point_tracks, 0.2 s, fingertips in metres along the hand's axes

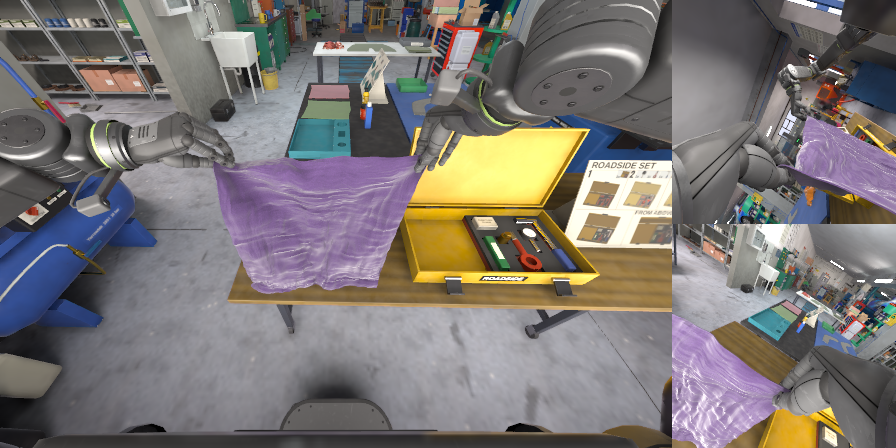R 131 -97 357, -21 62 76, 1 -77 63, 0, tips 11 35 105, 15 42 105, 2 39 106, -11 39 102, -23 40 91. L -175 -98 360, 63 15 77, -74 42 53, 0, tips 9 -33 106, 15 -41 105, 2 -40 106, -10 -38 102, -23 -40 92. Base. Head 0 48. Camera 1421, 0 -67 -74
0: (466.3, 79.0, 0.266)
1: (418.7, 166.0, 0.351)
2: (415.9, 158.4, 0.364)
3 thumb: (0.011, 0.035, 0.105)
4 index: (0.015, 0.042, 0.105)
5 middle: (0.002, 0.039, 0.106)
6 ring: (-0.011, 0.039, 0.102)
7 little: (-0.023, 0.040, 0.091)
10: (126.0, 126.2, 0.268)
11: (223.0, 165.4, 0.366)
12: (229.1, 158.4, 0.355)
13 thumb: (0.009, -0.033, 0.106)
14 index: (0.015, -0.041, 0.105)
15 middle: (0.002, -0.040, 0.106)
16 ring: (-0.010, -0.038, 0.102)
17 little: (-0.023, -0.040, 0.092)
base: (0.000, 0.000, 0.000)
head: (-0.001, 0.830)

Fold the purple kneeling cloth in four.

0: (466.2, 78.8, 0.266)
1: (418.7, 165.9, 0.351)
2: (416.0, 158.4, 0.364)
3 thumb: (0.014, 0.054, 0.097)
4 index: (0.017, 0.030, 0.100)
5 middle: (0.004, 0.033, 0.103)
10: (125.8, 126.2, 0.268)
11: (222.9, 165.4, 0.365)
12: (228.9, 158.4, 0.355)
13 thumb: (0.015, -0.056, 0.096)
14 index: (0.017, -0.029, 0.100)
15 middle: (0.004, -0.033, 0.102)
16 ring: (-0.010, -0.039, 0.102)
17 little: (-0.023, -0.040, 0.091)
